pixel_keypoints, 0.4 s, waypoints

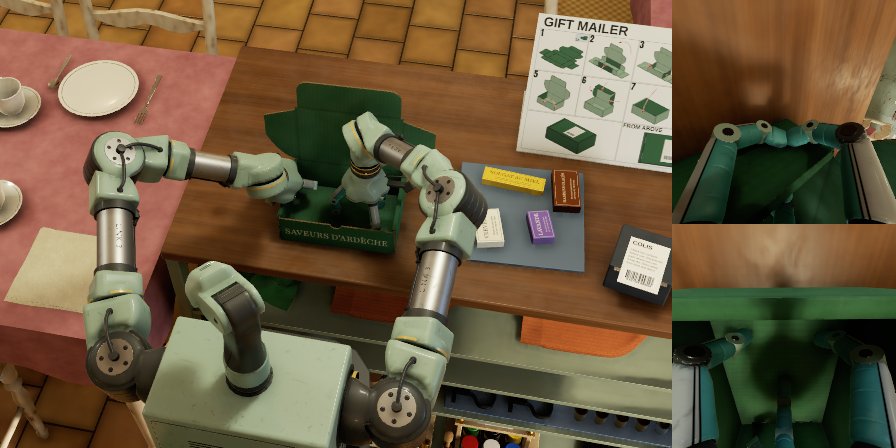R 60 -15 1957, 2 63 78, -65 60 -47, 79, tips 0 -48 147, 39 24 147, -42 24 147. L -97 -86 2000, 16 2 99, -38 -92 8, 6, tips 0 10 128, 5 -1 128, -16 -9 131. Base. Camera 1555, -3 -61 -79

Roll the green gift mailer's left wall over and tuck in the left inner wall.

R527431501541468501513507503t500501500i495500500m505500500 L440432501451431501455444501t500494495i487505489m517509487
